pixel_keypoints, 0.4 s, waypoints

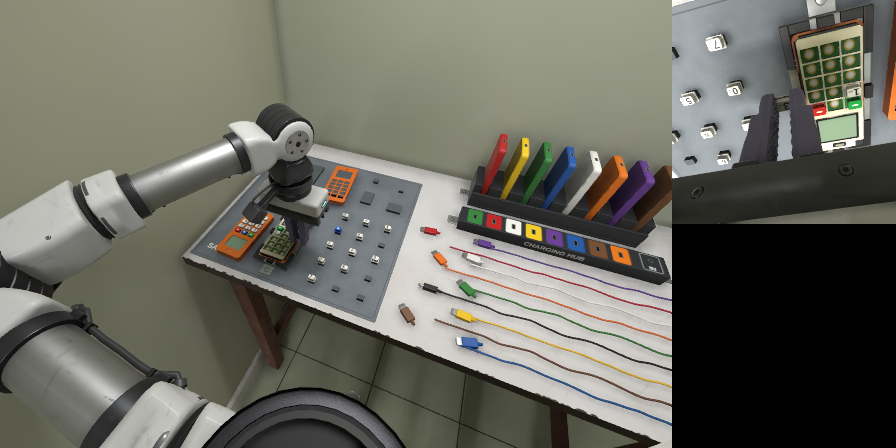R -71 24 600, 0 68 73, -92 -28 26, 11. Base. Camera 513, 0 -68 -74

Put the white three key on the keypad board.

R444440540458512536446506533 B500500500
